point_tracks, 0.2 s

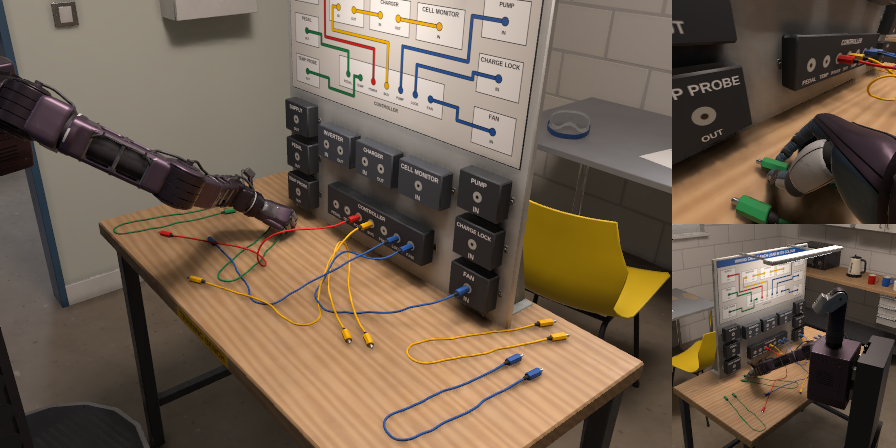R -121 -1 1678, 25 42 87, 92 17 -35, 3, tips 13 27 104, 13 48 105, 6 37 56, -8 33 50, -18 33 45. Base. Camera 1568, 0 -89 -45
0: (272.9, 202.1, 1.573)
1: (284.3, 222.0, 1.682)
2: (292.3, 223.5, 1.674)
3: (0.013, 0.027, 0.104)
4: (0.013, 0.048, 0.105)
5: (0.006, 0.037, 0.056)
6: (-0.008, 0.033, 0.050)
7: (-0.018, 0.033, 0.045)
base: (0.000, 0.000, 0.000)

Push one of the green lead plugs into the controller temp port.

0: (269.3, 198.4, 1.562)
1: (281.5, 218.7, 1.670)
2: (288.5, 220.1, 1.664)
3: (0.014, 0.038, 0.100)
4: (0.015, 0.038, 0.101)
5: (0.006, 0.037, 0.054)
6: (-0.008, 0.034, 0.049)
7: (-0.017, 0.033, 0.044)
